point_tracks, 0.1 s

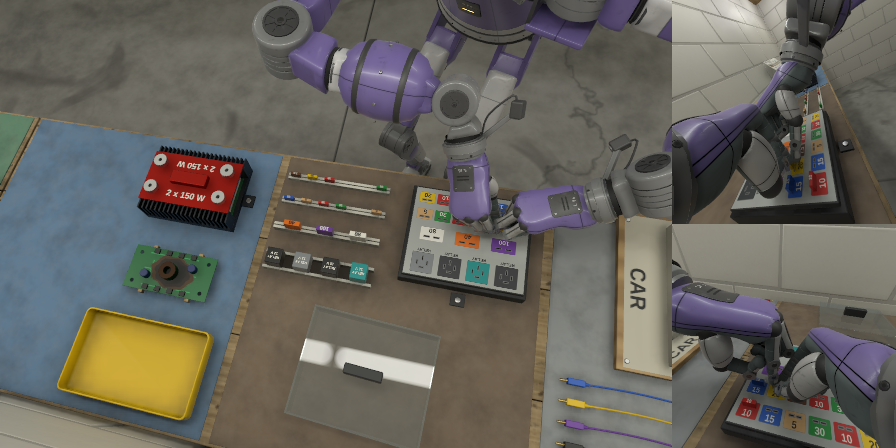R 266 -2 815, 54 46 70, -30 89 -35, 0, tips 15 40 124, 16 55 125, 7 45 63, -10 43 56. L 281 -2 804, -26 32 91, 96 -1 28, 0, tips 21 -44 81, 17 -46 124, 6 -43 74, -10 -40 66. Base. Camera 827, -9 -37 -92
0: (468.9, 184.6, 0.731)
1: (495.1, 216.3, 0.818)
2: (493.0, 226.9, 0.811)
3: (0.015, 0.040, 0.124)
4: (0.016, 0.055, 0.125)
5: (0.007, 0.045, 0.063)
6: (-0.010, 0.043, 0.056)
10: (553.8, 194.5, 0.694)
11: (510.3, 221.7, 0.806)
12: (499.8, 221.8, 0.801)
13: (0.021, -0.044, 0.081)
14: (0.017, -0.046, 0.124)
15: (0.006, -0.043, 0.074)
16: (-0.010, -0.040, 0.066)
base: (0.000, 0.000, 0.000)

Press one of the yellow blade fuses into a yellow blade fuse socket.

0: (468.6, 186.2, 0.733)
1: (494.8, 217.6, 0.821)
2: (492.6, 228.1, 0.814)
3: (0.016, 0.050, 0.121)
4: (0.017, 0.046, 0.122)
5: (0.007, 0.045, 0.062)
10: (550.9, 197.5, 0.706)
11: (508.6, 223.8, 0.818)
12: (498.2, 224.0, 0.812)
14: (0.017, -0.048, 0.124)
